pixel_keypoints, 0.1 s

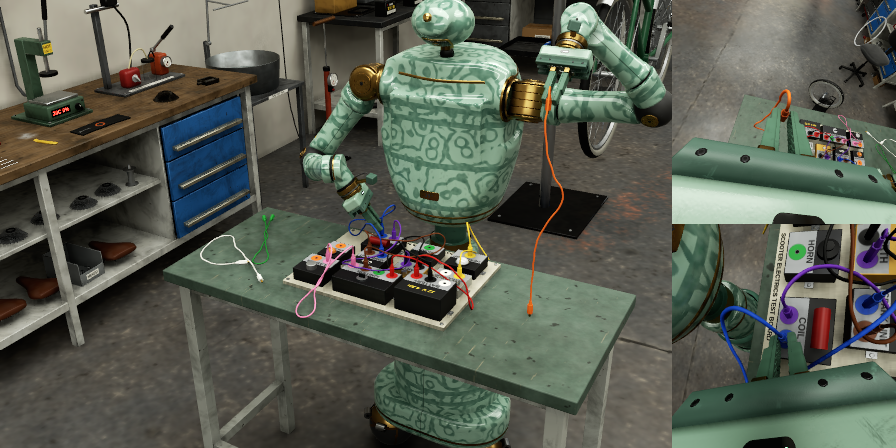R 120 6 2165, 60 76 24, -25 47 -85, 11. L 464 -272 1653, -40 87 -30, -84 -22 49, 11. Base. Camera 1877, -5 -90 -43

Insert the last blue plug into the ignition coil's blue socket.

R516455501542501499540506503 L729245500707310498716312502 B500500500
